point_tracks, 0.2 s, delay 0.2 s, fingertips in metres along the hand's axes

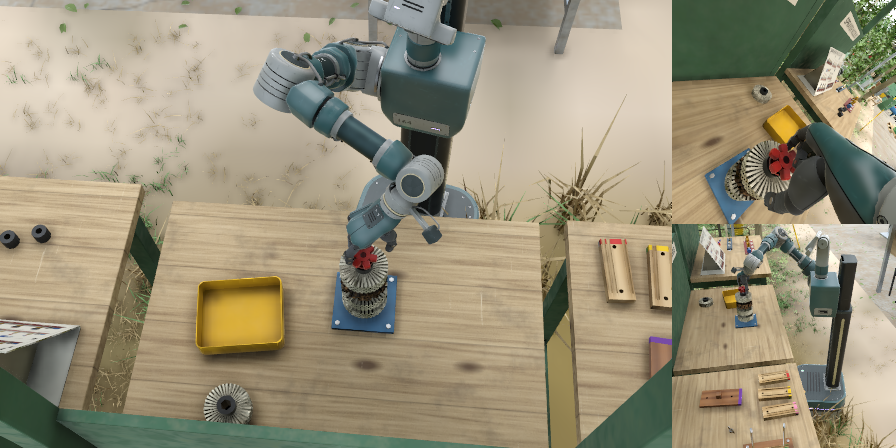R 68 60 1459, 5 49 87, -94 33 -12, 45, tips 15 6 124, 13 90 125, 6 43 74, -10 40 66, -22 39 60. Base. Camera 2329, -5 -49 -87
0: (368.3, 223.7, 1.354)
1: (384.3, 247.5, 1.463)
2: (353.9, 258.3, 1.455)
3 thumb: (0.015, 0.006, 0.124)
4 index: (0.013, 0.090, 0.125)
5 middle: (0.006, 0.043, 0.074)
6 ring: (-0.010, 0.040, 0.066)
7 little: (-0.022, 0.039, 0.060)
base: (0.000, 0.000, 0.000)

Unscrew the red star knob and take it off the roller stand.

0: (361.7, 224.1, 1.353)
1: (378.7, 249.9, 1.460)
2: (347.2, 257.3, 1.455)
3 thumb: (0.015, 0.005, 0.124)
4 index: (0.015, 0.088, 0.126)
7 little: (-0.021, 0.039, 0.060)
base: (0.000, 0.000, 0.001)
